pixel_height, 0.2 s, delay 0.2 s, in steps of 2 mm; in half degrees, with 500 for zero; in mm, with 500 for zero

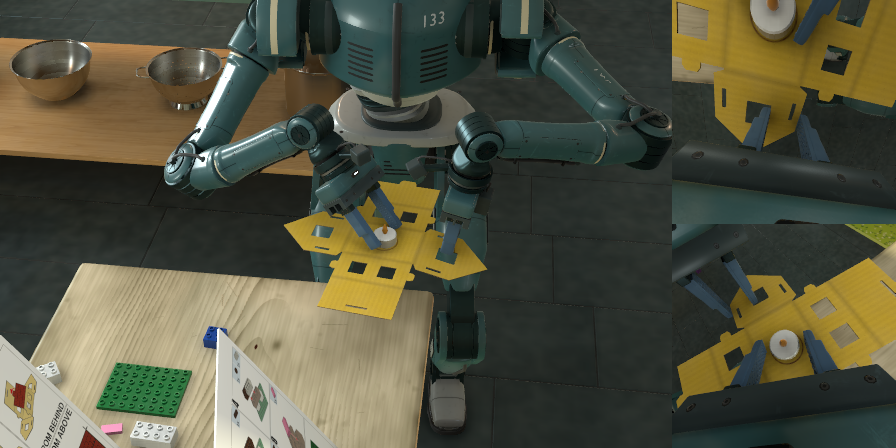R 48 1052 1303, 55 74 -39, -58 0 -81, 52. L 160 1069 1302, -16 99 5, 29 -1 96, 37. Camera 1967, -2 62 78, 100 3 0

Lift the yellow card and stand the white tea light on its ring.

R366209475511505486500 L450237449500500500491
